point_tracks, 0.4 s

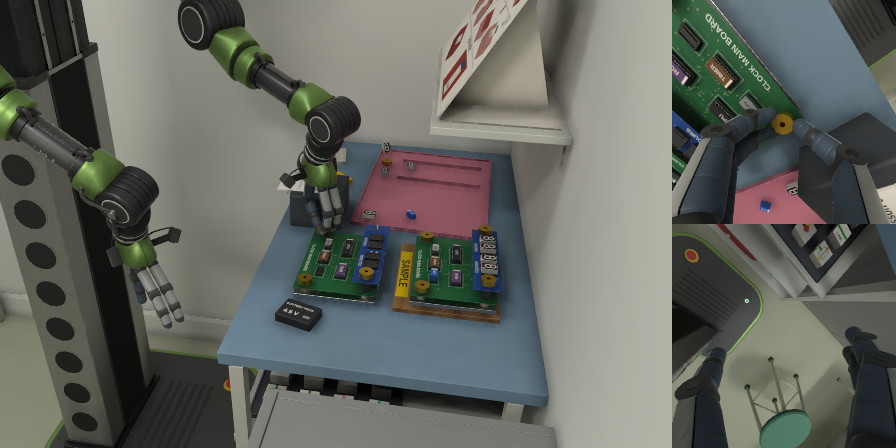R -326 149 1154, 22 91 34, 60 15 -79, 126, tips 0 -75 146, 12 74 147, -12 74 147. L -28 0 1285, 7 92 39, -56 -29 77, 18, tips 0 18 146, 12 -17 147, -12 -16 147. Base. Camera 1503, 2 -86 -51
0: (133.2, 245.5, 1.113)
1: (140.5, 295.4, 1.211)
2: (170.9, 315.9, 1.096)
3: (0.000, -0.075, 0.146)
4: (0.012, 0.074, 0.147)
5: (-0.012, 0.074, 0.147)
10: (316.3, 166.5, 1.237)
11: (316.1, 220.5, 1.299)
12: (326.3, 225.9, 1.270)
13: (0.000, 0.018, 0.146)
14: (0.012, -0.017, 0.147)
15: (-0.012, -0.016, 0.147)
base: (0.000, 0.000, 0.000)

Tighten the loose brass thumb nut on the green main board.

0: (133.2, 245.7, 1.112)
1: (140.5, 295.6, 1.211)
2: (171.0, 316.1, 1.096)
10: (312.4, 168.5, 1.231)
11: (311.4, 222.3, 1.295)
12: (330.3, 225.2, 1.272)
13: (0.000, 0.022, 0.145)
14: (0.012, -0.020, 0.147)
15: (-0.012, -0.021, 0.147)
